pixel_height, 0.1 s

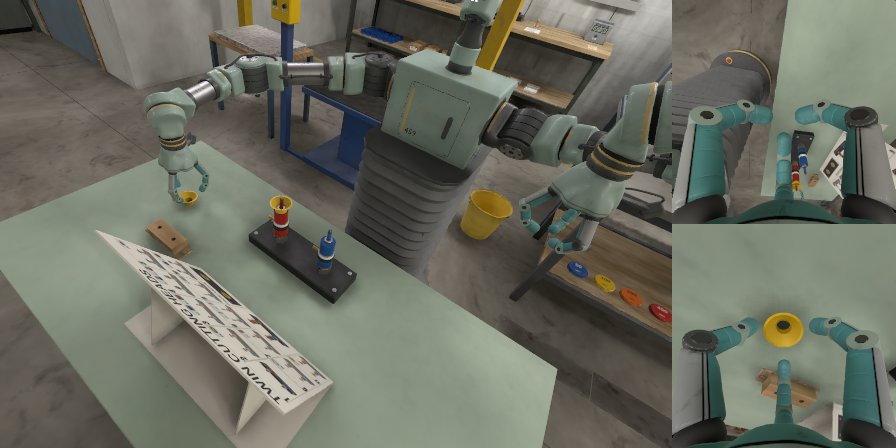R -354 633 708, 0 100 0, 81 0 -59, 65, tips 0 -41 147, 35 21 147, -35 20 147. L 435 370 386, 0 100 0, 5 1 -100, 29, tips 0 22 133, 19 -11 132, -20 -11 132. Base. Camera 685, 10 71 70, 99 -13 0

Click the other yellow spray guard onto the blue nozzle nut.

R186192038500500500499t500499500i500500500m500501500 L544235315500500500499t500500500i500500500m500500500 B500500500
